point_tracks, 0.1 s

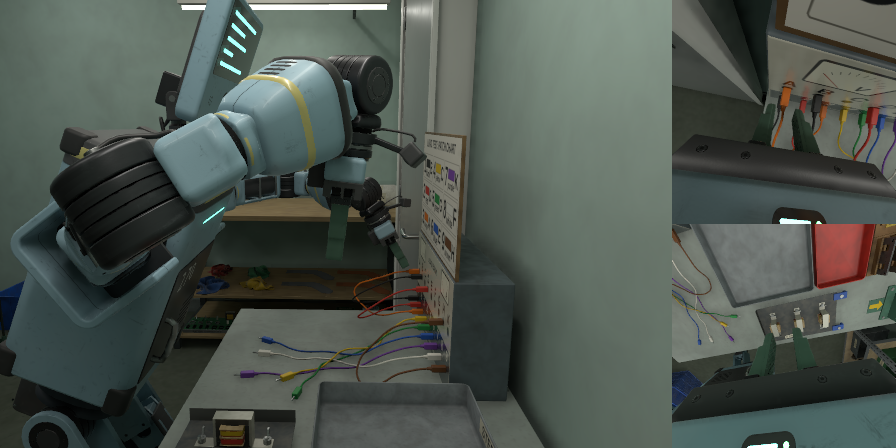R -1 31 662, -12 97 20, -1 20 -98, 25. L 178 99 1339, 50 85 14, -3 18 -98, 25. Base. Camera 508, 0 -98 -19
0: (345.5, 154.9, 0.639)
1: (334.3, 242.2, 0.684)
2: (333.7, 250.5, 0.640)
10: (380.0, 221.9, 1.322)
11: (403.0, 262.6, 1.317)
12: (401.3, 258.4, 1.361)
base: (0.000, 0.000, 0.000)

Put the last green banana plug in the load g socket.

0: (345.1, 154.8, 0.639)
1: (333.9, 242.2, 0.684)
2: (333.4, 250.5, 0.640)
10: (370.1, 214.9, 1.306)
11: (392.7, 256.6, 1.295)
12: (392.7, 252.4, 1.340)
base: (0.000, 0.000, -0.001)
